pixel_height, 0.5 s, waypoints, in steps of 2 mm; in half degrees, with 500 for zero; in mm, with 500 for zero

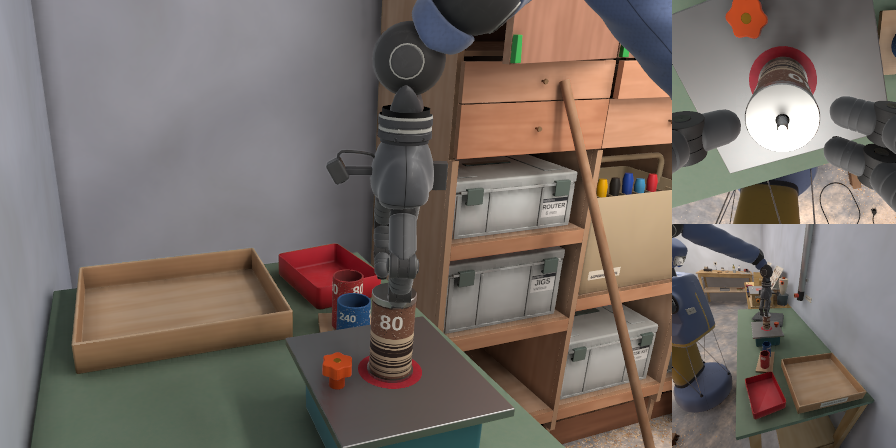R 78 309 653, 0 100 0, 4 0 100, 58, tips 0 -41 166, 15 39 167, -15 39 167. Camera 1338, 1 34 94, 100 -2 0

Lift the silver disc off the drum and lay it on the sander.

R394292508500500500499t500500500i500500500m500500500
